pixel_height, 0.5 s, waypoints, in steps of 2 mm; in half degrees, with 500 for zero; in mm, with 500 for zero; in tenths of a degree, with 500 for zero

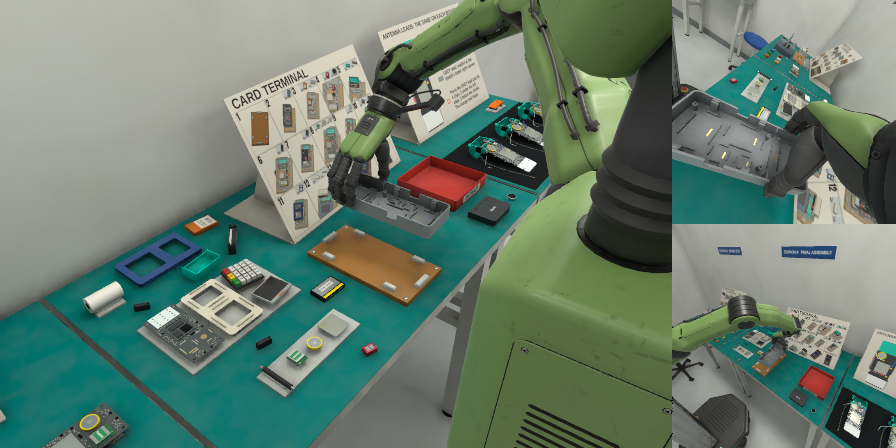R 55 504 836, 0 100 -2, -71 -1 -71, 80, tips 15 -3 125, 21 90 126, 4 94 126, -12 97 121. Base. Camera 1443, 0 57 82, 100 0 0

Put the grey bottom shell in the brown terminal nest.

R349187483500506500485t500530500i499483500m500490500r500496501 B500500500
